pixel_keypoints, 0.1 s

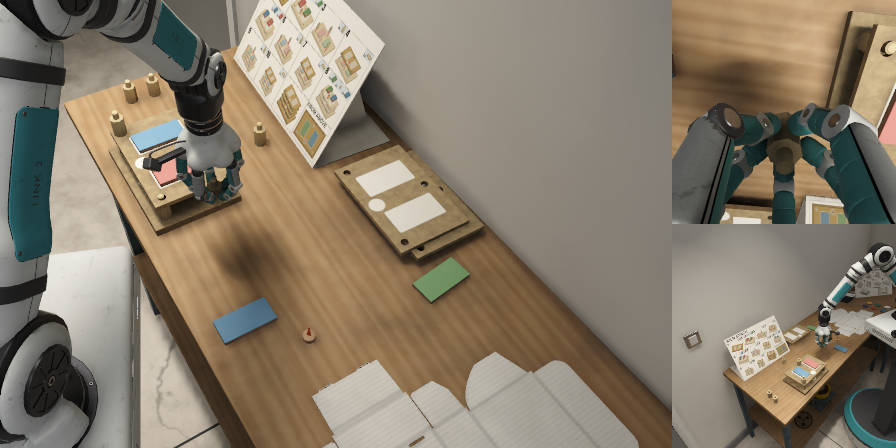R -210 -61 1130, -3 64 77, 27 -74 62, 21, tips 0 -18 146, 18 -6 146, 11 16 146, -11 15 146, -17 -6 146. Base. Camera 984, 4 -64 -77

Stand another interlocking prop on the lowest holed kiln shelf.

R336352507344438510349421503t500511495i485505491m492487492r510487491l514505492 B500500500
